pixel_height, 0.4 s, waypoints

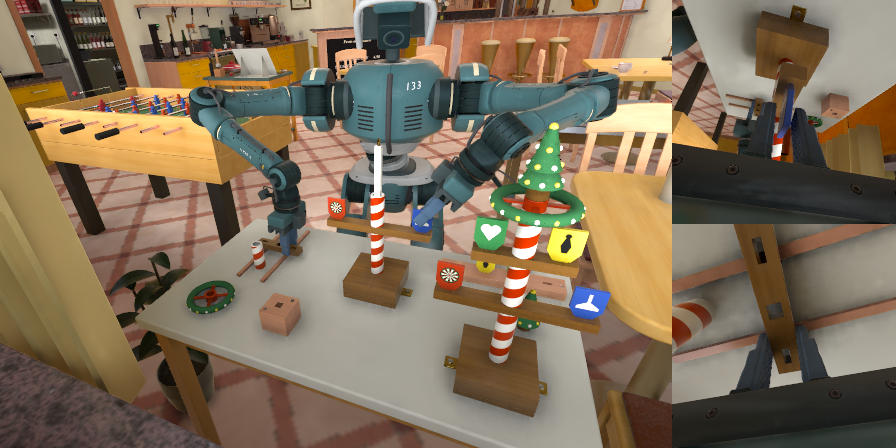R -152 528 815, -6 100 3, 43 0 90, 25. L 153 349 630, -55 80 23, -39 0 -92, 18. Base. Camera 550, -3 49 87, 100 5 0

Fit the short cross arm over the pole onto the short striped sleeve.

R290231073500500500494 L435202232500500500500 B500500500
